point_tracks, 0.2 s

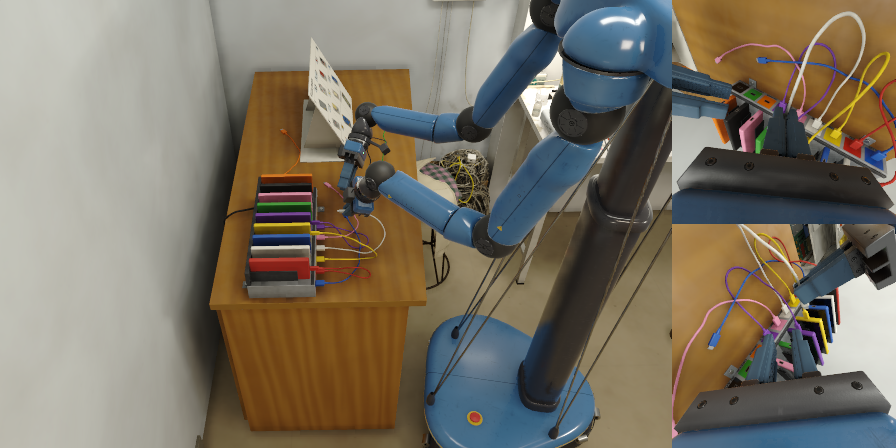R 24 -112 1618, -31 94 -12, -22 -19 -96, 23. L 37 -38 1557, -32 35 88, 1 93 -37, 6. Base. Camera 1915, -1 -73 -68
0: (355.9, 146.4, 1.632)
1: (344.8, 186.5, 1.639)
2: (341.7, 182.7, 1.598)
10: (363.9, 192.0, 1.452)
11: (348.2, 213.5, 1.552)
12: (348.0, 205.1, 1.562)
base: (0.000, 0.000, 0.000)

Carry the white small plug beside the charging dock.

0: (353.3, 144.5, 1.629)
1: (343.9, 185.0, 1.649)
2: (338.9, 182.5, 1.608)
10: (361.6, 192.9, 1.440)
11: (345.7, 215.8, 1.539)
12: (345.5, 209.3, 1.547)
